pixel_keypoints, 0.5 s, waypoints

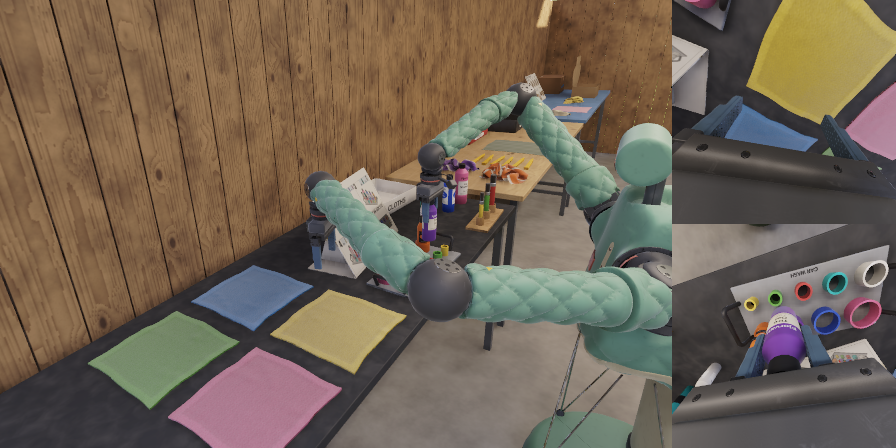R 319 -26 1525, 5 92 40, -60 35 -72, 47. L -31 91 1299, 5 92 39, -32 39 -87, 110. Base. Camera 774, -5 -92 -39

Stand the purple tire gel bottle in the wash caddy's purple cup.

R577449524580493520572502526 L486488500481561500496531500 B500500500
